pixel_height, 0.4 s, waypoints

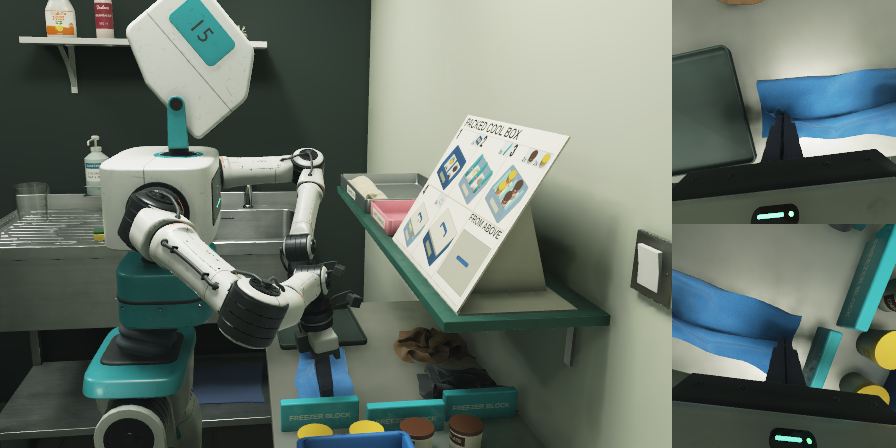R -8 650 1159, 13 99 4, 28 0 -96, 1. L -43 649 1378, 14 99 1, 14 0 -99, 2. Base. Camera 673, 0 24 97, 100 -1 0

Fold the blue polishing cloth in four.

R327399023500500500499 L314352023500500500498 B500500500
